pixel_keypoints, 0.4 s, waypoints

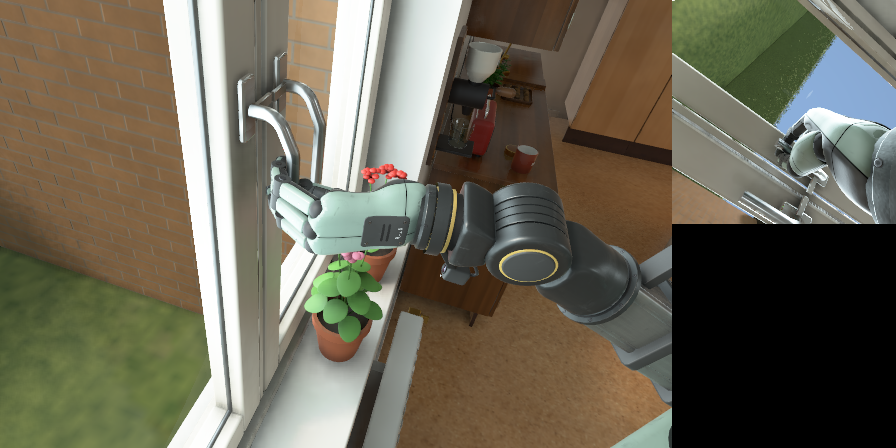R -50 -40 459, -68 -52 52, -73 39 -56, 0, tips 16 50 120, 23 58 126, 4 46 123, -12 51 120. Camera 1692, 10 -78 -62

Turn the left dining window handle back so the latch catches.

R546547485475437502441460471t498476503i498512500m500527501r499517502
